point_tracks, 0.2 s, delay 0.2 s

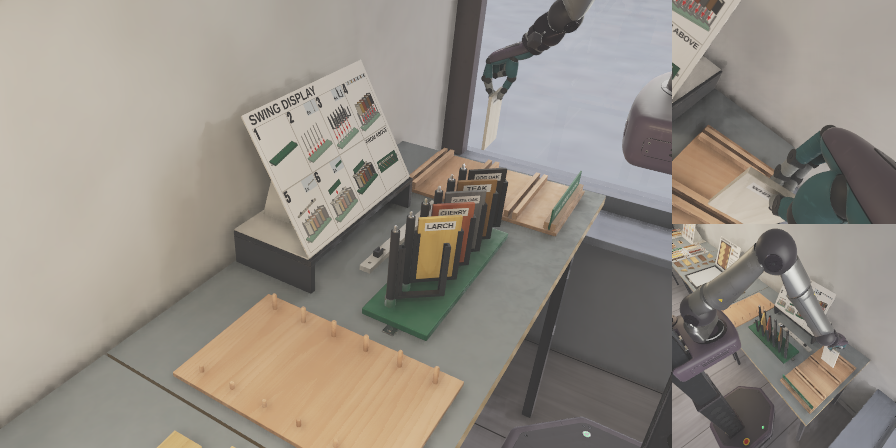R 390 -319 1514, -5 83 56, -83 -35 43, 2, tips 14 37 124, 23 54 126, 6 54 125, -10 43 56, -22 42 51. Base. Camera 773, 1 -85 -53
0: (505.2, 43.6, 1.447)
1: (499.3, 93.5, 1.509)
2: (490.7, 91.1, 1.518)
3: (0.014, 0.037, 0.124)
4: (0.023, 0.054, 0.126)
5: (0.006, 0.054, 0.125)
6: (-0.010, 0.043, 0.056)
7: (-0.022, 0.042, 0.051)
base: (0.000, 0.000, 0.000)

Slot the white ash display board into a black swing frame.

0: (503.6, 36.9, 1.341)
1: (494.5, 90.6, 1.404)
2: (487.0, 87.6, 1.415)
3: (0.018, 0.061, 0.115)
4: (0.020, 0.040, 0.120)
5: (0.006, 0.044, 0.119)
6: (-0.010, 0.044, 0.056)
7: (-0.021, 0.041, 0.052)
